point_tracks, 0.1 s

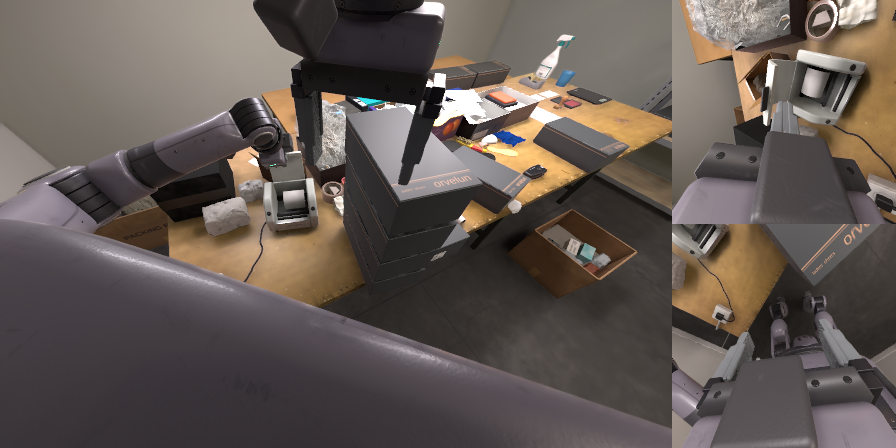R 25 -72 247, 0 61 79, 95 25 -19, 94. L -146 -179 598, -2 -1 100, 12 99 1, 0. Camera 623, 0 -61 -79
0: (371.8, 8.8, 0.152)
1: (309.5, 148.4, 0.258)
2: (410.0, 168.4, 0.236)
10: (267.6, 139.9, 0.478)
11: (280.7, 159.8, 0.598)
12: (279.8, 152.4, 0.598)

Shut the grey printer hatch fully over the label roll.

0: (372.0, 8.8, 0.152)
1: (309.7, 148.3, 0.258)
2: (410.0, 168.3, 0.236)
10: (268.7, 121.7, 0.481)
11: (279.0, 143.3, 0.601)
12: (278.0, 135.7, 0.600)
